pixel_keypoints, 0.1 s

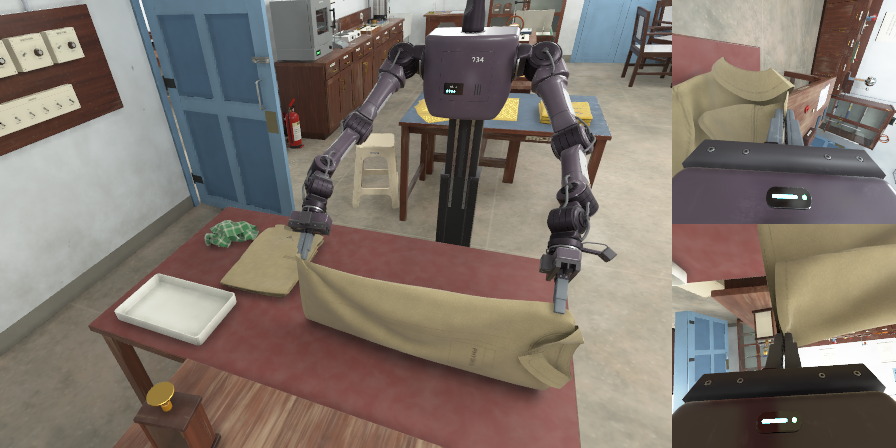R -92 86 1079, -21 92 -34, 94 9 -33, 2. L 480 182 861, -28 91 -32, -27 -39 -88, 3. Base. Camera 932, -7 -83 -55

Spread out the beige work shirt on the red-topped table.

R476484501464543500468544502 L726545500721620503720623496 B500500500
